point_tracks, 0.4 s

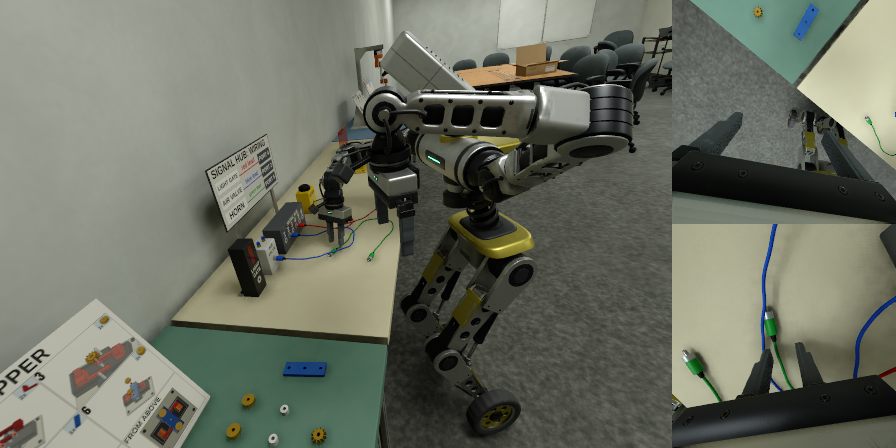R 1 55 1120, 5 93 35, -78 -18 60, 32. L 103 13 575, 14 87 46, -20 -43 88, 110. Base. Camera 599, -14 -87 -46
0: (333.3, 205.8, 1.078)
1: (341.2, 240.3, 1.105)
2: (329.4, 237.2, 1.136)
10: (388.4, 166.0, 0.519)
11: (381.1, 215.4, 0.632)
12: (407.4, 248.7, 0.518)
base: (0.000, 0.000, 0.000)

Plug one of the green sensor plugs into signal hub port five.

0: (334.3, 211.4, 1.078)
1: (343.3, 245.0, 1.110)
2: (331.5, 241.7, 1.141)
10: (388.4, 166.1, 0.519)
11: (381.1, 215.5, 0.632)
12: (407.5, 248.8, 0.518)
